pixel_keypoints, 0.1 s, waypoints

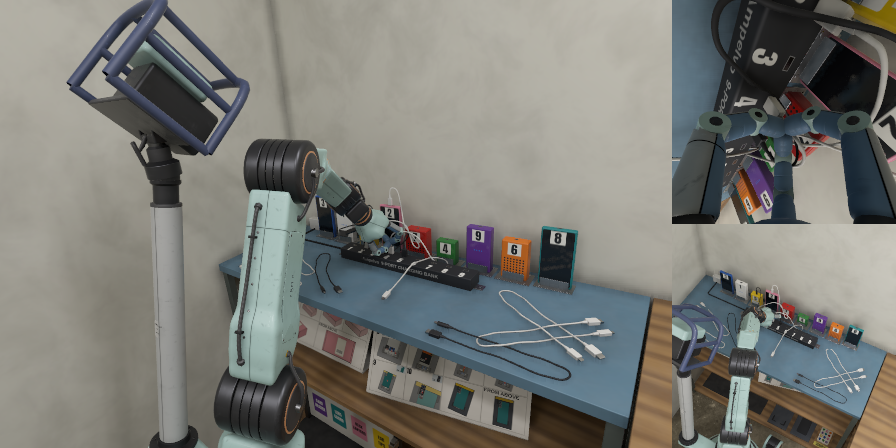R 159 56 1131, 57 50 65, 44 -86 27, 0, tips 0 -6 131, 7 3 131, -8 4 132. Base. Camera 527, -11 -93 -34

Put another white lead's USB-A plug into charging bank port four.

R527493480546531481551517484t500491502i506504501m494504500 B500500500
